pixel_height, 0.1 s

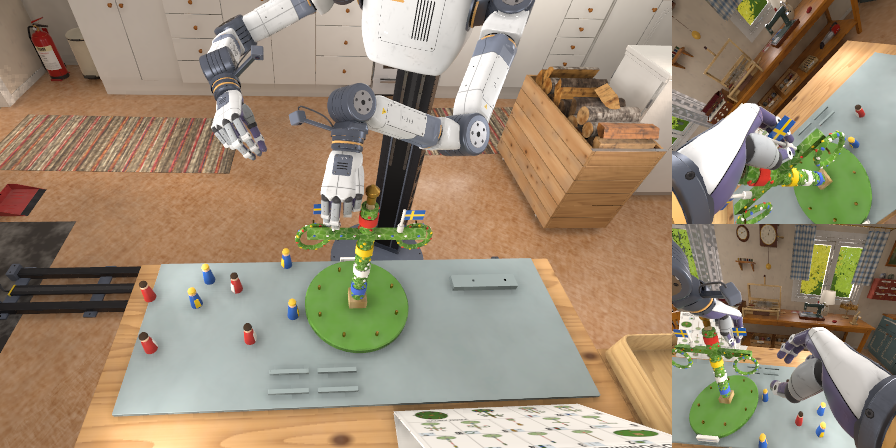R -150 496 691, 54 74 -39, -19 -34 -92, 36, tips 15 21 125, 24 72 125, 7 72 126, -10 40 66, -21 39 59. L 18 550 540, 3 100 -7, 16 7 98, 5, tips 16 -36 125, 24 -56 125, 6 -56 126, -10 -42 57, -22 -41 52. Base. Camera 891, 3 72 69, 100 -4 0

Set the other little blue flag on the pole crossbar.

R257148395500500500499t500500500i500500500m500500500r500500500l500501499 L332217340502502499495t500491497i499503499m500505498r500500500l500500500 B500500500
